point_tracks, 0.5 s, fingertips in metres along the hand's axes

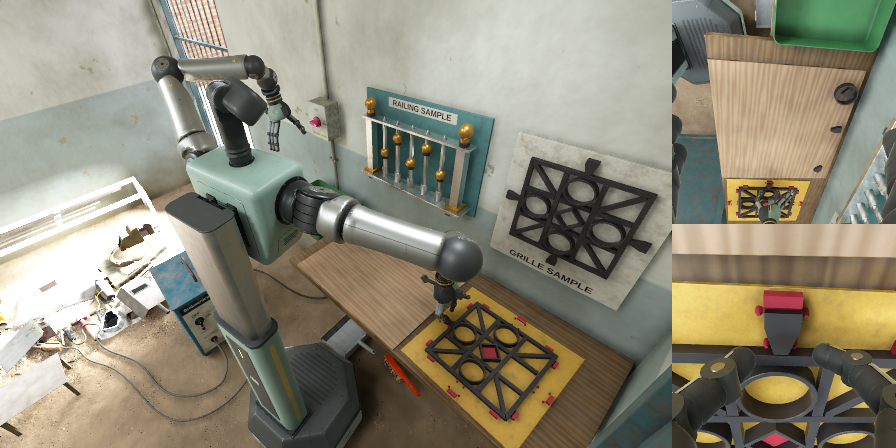R 384 307 1166, 23 82 52, 69 -51 51, 37, tips 0 -28 145, 23 103 129, 0 26 146, -23 98 133. L -189 -341 1357, 27 79 55, 73 -54 42, 126, tips 0 76 145, 23 -74 147, 0 -74 147, -23 -74 147. Base. Camera 1058, -10 -77 -63
0: (444.7, 286.8, 1.103)
1: (442.3, 317.5, 1.151)
2: (451.0, 306.9, 1.180)
3 thumb: (0.000, -0.028, 0.145)
4 index: (0.023, 0.103, 0.129)
5 middle: (0.000, 0.026, 0.146)
6 ring: (-0.023, 0.098, 0.133)
10: (277.1, 108.6, 1.291)
11: (301.9, 130.1, 1.388)
12: (273.2, 145.9, 1.326)
13 thumb: (0.000, 0.076, 0.145)
14 index: (0.023, -0.074, 0.147)
15 middle: (0.000, -0.074, 0.147)
16 ring: (-0.023, -0.074, 0.147)
base: (0.000, 0.000, 0.000)

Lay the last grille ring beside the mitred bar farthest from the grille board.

0: (444.8, 286.0, 1.101)
1: (443.4, 315.6, 1.152)
2: (450.1, 307.5, 1.174)
3 thumb: (0.000, -0.011, 0.146)
4 index: (0.023, 0.084, 0.143)
5 middle: (0.000, 0.022, 0.149)
6 ring: (-0.023, 0.084, 0.143)
10: (277.1, 108.6, 1.291)
11: (301.9, 130.1, 1.388)
12: (273.2, 145.9, 1.327)
